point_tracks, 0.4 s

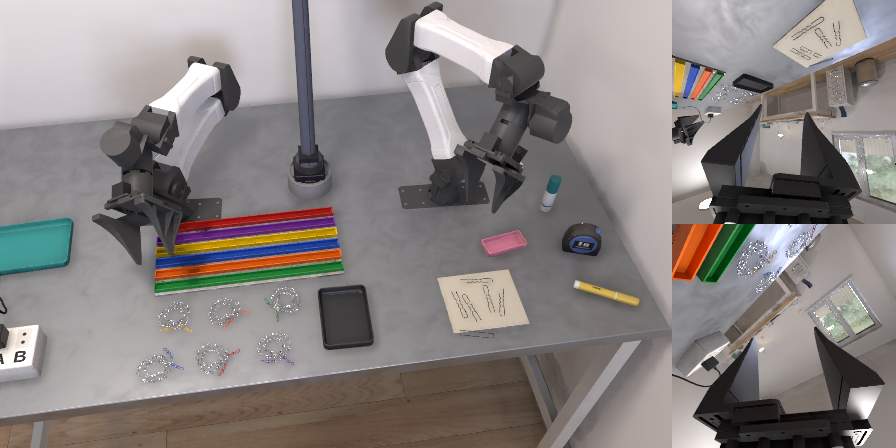R -338 55 1173, 11 93 -36, 88 -26 -40, 75. L 278 -43 1190, -43 89 14, 69 42 -59, 55. Camera 1852, 0 -64 -76
0: (152.9, 194.1, 1.216)
1: (134.5, 258.9, 1.192)
2: (173.2, 246.4, 1.154)
10: (511.8, 142.5, 1.173)
11: (498.7, 208.5, 1.167)
12: (465.9, 192.4, 1.212)

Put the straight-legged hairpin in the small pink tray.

10: (502.0, 160.0, 1.138)
11: (482.6, 224.2, 1.155)
12: (470.3, 216.7, 1.183)
